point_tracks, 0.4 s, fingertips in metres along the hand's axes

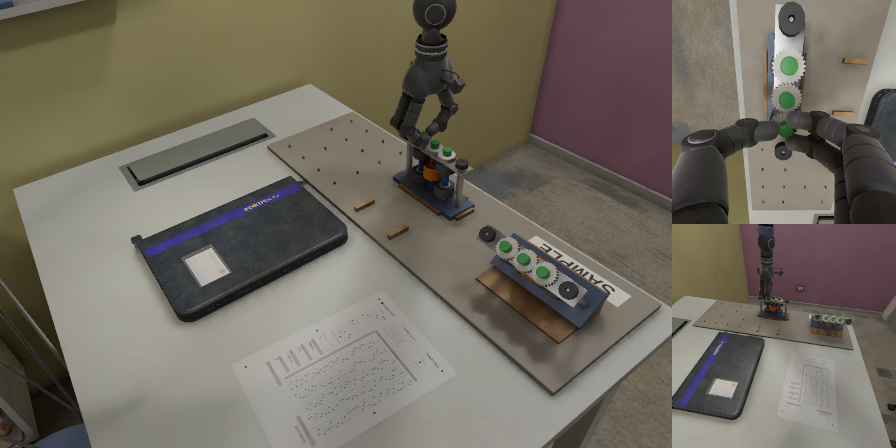R 187 -182 1066, 4 77 64, -84 38 -40, 6, tips 0 -17 158, 15 12 160, -15 12 160. Base. Camera 705, -7 -76 -65
0: (427.4, 83.0, 0.990)
1: (428.0, 134.8, 1.071)
2: (418.4, 138.7, 1.061)
3 thumb: (0.000, -0.017, 0.158)
4 index: (0.015, 0.012, 0.160)
5 middle: (-0.015, 0.012, 0.160)
base: (0.000, 0.000, 0.000)

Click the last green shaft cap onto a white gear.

0: (427.2, 84.0, 0.990)
1: (427.4, 135.8, 1.072)
2: (418.6, 139.3, 1.062)
3 thumb: (0.000, -0.016, 0.158)
4 index: (0.015, 0.010, 0.160)
5 middle: (-0.015, 0.011, 0.159)
